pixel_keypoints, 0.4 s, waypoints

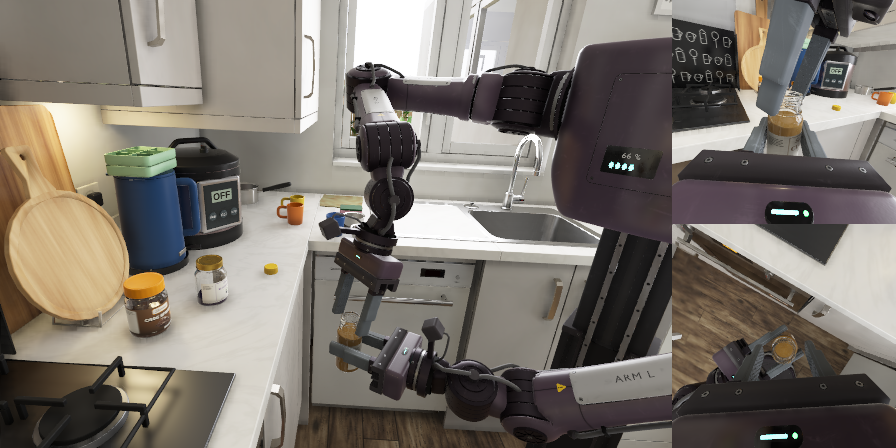R 24 154 582, -27 94 19, -54 -31 79, 59. L 14 200 604, -88 -20 44, 48 -28 83, 42. Camera 477, 4 -94 -34

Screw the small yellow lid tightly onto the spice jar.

R533506518527624515501589523 L574710500514659494500684507
